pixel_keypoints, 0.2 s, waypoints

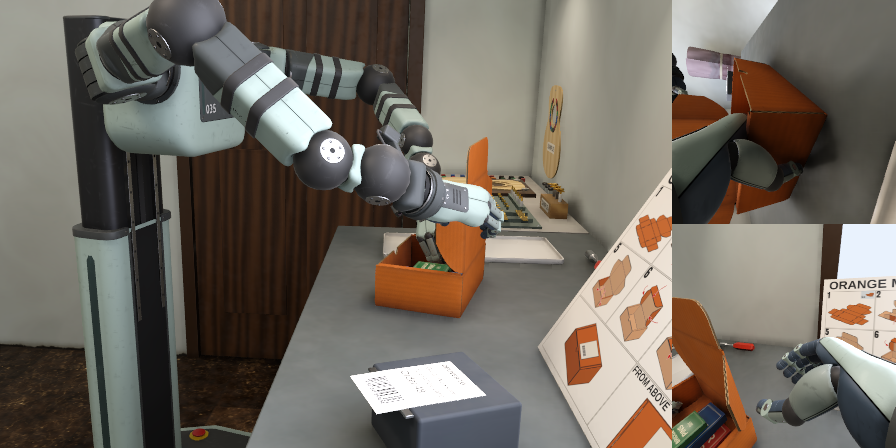R 180 -6 903, 18 37 91, 98 -3 -19, 41, tips 12 13 104, 18 66 105, 3 66 105, -11 66 102. L 200 78 1209, 42 91 5, 37 -22 90, 3, tips 12 -29 104, 17 -45 103, 5 -45 104, -10 -47 101. Base. Camera 390, 1 -97 -25

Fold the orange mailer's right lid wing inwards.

R630437519605492517650489518t500498500i500500500m500501500r500500500 L579485504605570503603574507t505469484i499514493m499510495r500502499 B500500500
